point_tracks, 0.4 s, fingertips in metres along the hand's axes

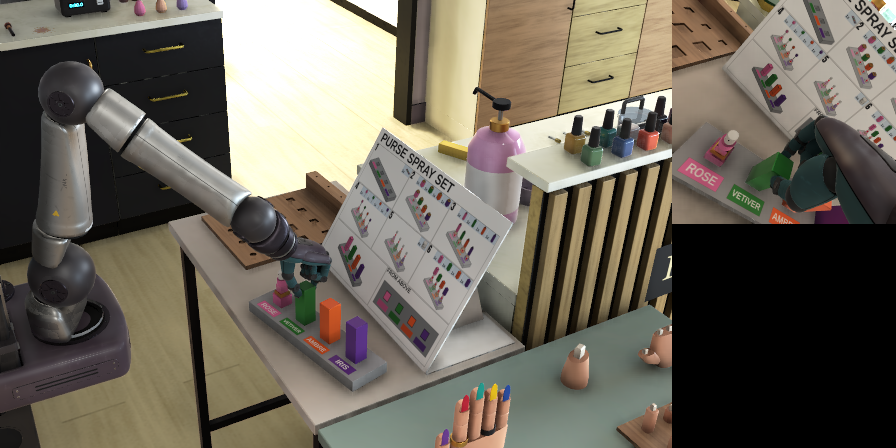R -60 121 1614, 1 85 53, 75 -36 56, 9, tips 15 33 123, 15 68 125, 7 45 63, -10 42 56, -22 42 51. Base. Camera 1033, 1 -86 -51
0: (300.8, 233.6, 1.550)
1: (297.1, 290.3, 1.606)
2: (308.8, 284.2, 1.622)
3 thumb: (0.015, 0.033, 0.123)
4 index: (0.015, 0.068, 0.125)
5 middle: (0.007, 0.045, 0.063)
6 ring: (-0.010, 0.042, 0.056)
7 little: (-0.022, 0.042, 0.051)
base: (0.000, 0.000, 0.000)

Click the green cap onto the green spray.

0: (301.5, 231.6, 1.550)
1: (299.2, 287.6, 1.608)
2: (307.4, 283.4, 1.619)
3 thumb: (0.020, 0.070, 0.104)
4 index: (0.023, 0.026, 0.104)
